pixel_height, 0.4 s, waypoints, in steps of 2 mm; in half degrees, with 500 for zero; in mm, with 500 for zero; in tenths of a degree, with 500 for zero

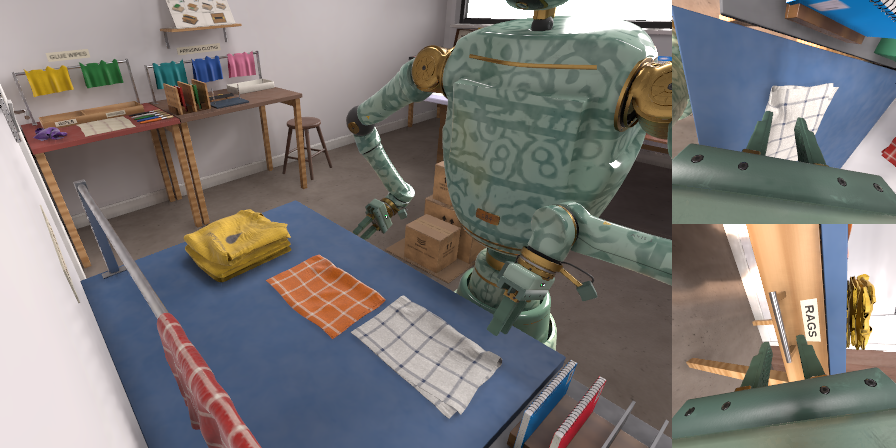R 47 686 1112, -72 41 -57, -31 -91 -27, 34. L 278 542 542, -43 87 -22, -69 -48 -55, 31. Base. Camera 1376, -2 50 87, 100 4 0

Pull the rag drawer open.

R354240339500500500500 L499326417
